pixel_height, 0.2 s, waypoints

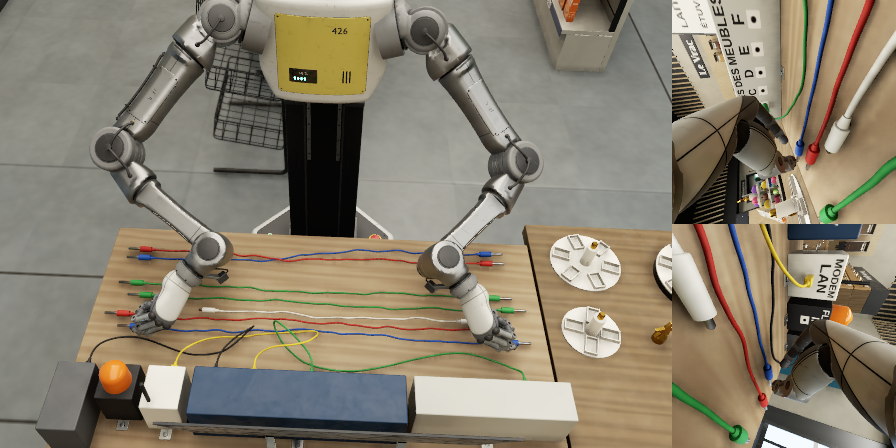R -405 1213 739, -83 56 4, -4 0 -100, 12, tips 15 31 134, 16 70 135, 7 47 80, -11 43 71. L 414 1214 709, 83 56 -3, 4 1 100, 11, tips 15 -31 134, 16 -71 136, 7 -47 80, -11 -43 71. Base. Camera 1246, 2 76 65, 100 -3 0

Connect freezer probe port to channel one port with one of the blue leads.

R140325010500500500500t500500500i500500500m500500499r500500499 L506341010500498500499t500501500i500500499m500500500r500500500 B500500500
